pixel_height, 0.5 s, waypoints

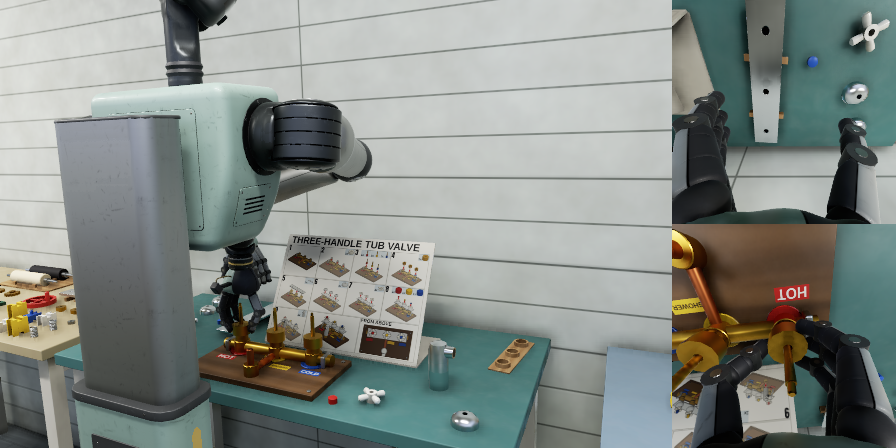R -246 463 1301, -3 100 2, -87 -4 48, 38, tips 0 -25 144, 23 22 146, 0 31 147, -23 19 145. L -286 410 1569, 0 100 1, -85 0 53, 126, tips 0 76 145, 23 -73 146, 0 -74 147, -23 -75 147. Base. Camera 545, -1 17 99, 100 4 0

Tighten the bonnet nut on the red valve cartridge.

R242324081500557500502t500499500i500501500m500501500r500501500 L243275135500500500500t500499501i500500500m500500501r500500500 B500500500
